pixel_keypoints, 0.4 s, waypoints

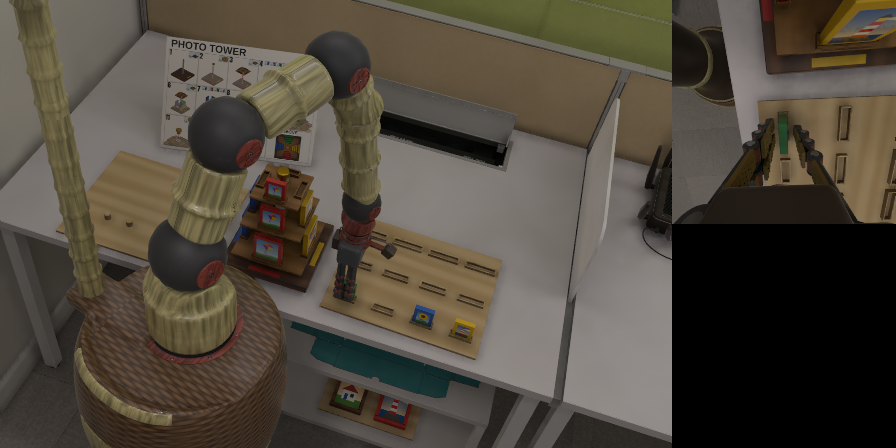R 25 145 1793, -10 68 73, 33 -66 67, 30. Base. Camera 1454, 9 -68 -73

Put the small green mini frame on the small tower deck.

R516541500508595505511586494
